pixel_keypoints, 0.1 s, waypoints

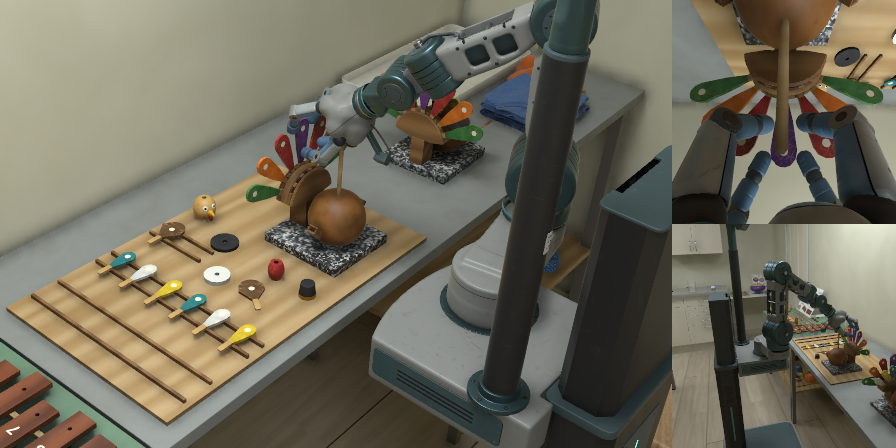R -45 -162 1832, -59 26 76, -80 -32 -51, 46, tips 0 -29 158, 33 0 158, 0 36 157, -36 0 157. Base. Camera 1114, 6 -83 -56

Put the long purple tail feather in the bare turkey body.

R514327497492372500457348495t500488499i509500500m500503501r497500500
